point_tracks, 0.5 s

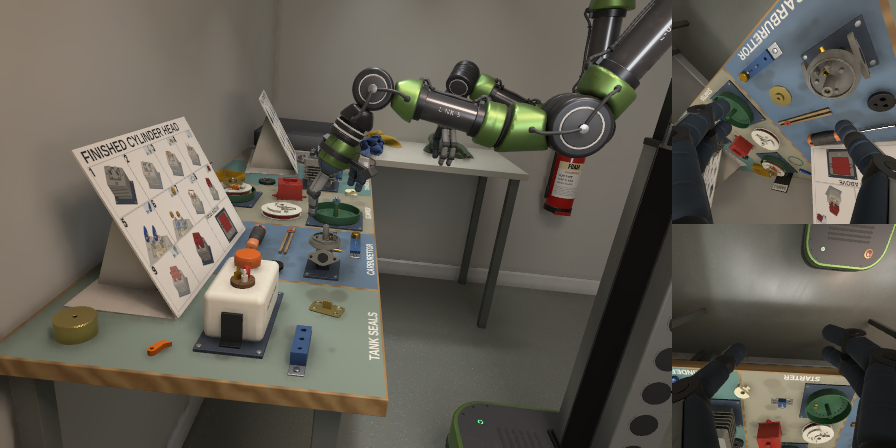R 309 -199 1364, -9 94 34, 11 35 -93, 73, tips 0 -46 146, 12 45 147, -12 45 147. L -3 -59 951, -8 65 76, -72 48 -49, 102, tips 0 60 146, 12 -59 147, -12 -60 147. Base. Camera 426, 9 -94 -34
0: (446.2, 114.5, 1.323)
1: (434.4, 152.5, 1.407)
2: (444.5, 159.2, 1.320)
3: (0.000, -0.046, 0.146)
4: (0.012, 0.045, 0.147)
5: (-0.012, 0.045, 0.147)
10: (338.9, 150.0, 0.860)
11: (311.5, 208.5, 0.921)
12: (354.6, 181.6, 0.982)
13: (0.000, 0.060, 0.146)
14: (0.012, -0.059, 0.147)
15: (-0.012, -0.060, 0.147)
base: (0.000, 0.000, 0.000)

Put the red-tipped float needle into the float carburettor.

0: (446.2, 114.5, 1.323)
1: (434.4, 152.5, 1.408)
2: (444.5, 159.2, 1.320)
10: (344.8, 153.4, 0.875)
11: (319.9, 207.1, 0.945)
12: (356.7, 182.5, 0.995)
13: (0.000, 0.053, 0.146)
14: (0.012, -0.051, 0.147)
15: (-0.012, -0.052, 0.147)
